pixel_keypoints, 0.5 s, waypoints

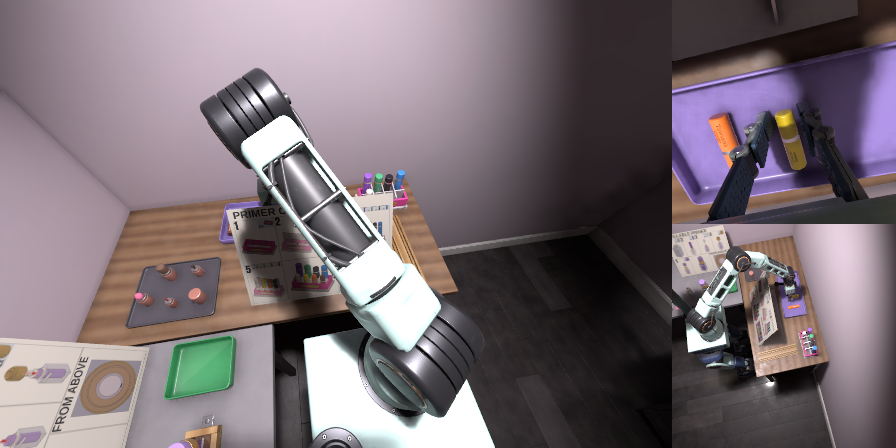R -188 -14 878, -1 59 81, -98 14 -12, 35. Base. Head -10 54. Camera 735, 0 -59 -81

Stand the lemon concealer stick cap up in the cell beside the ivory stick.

R440459501449492499444493504 B500500500 E500500
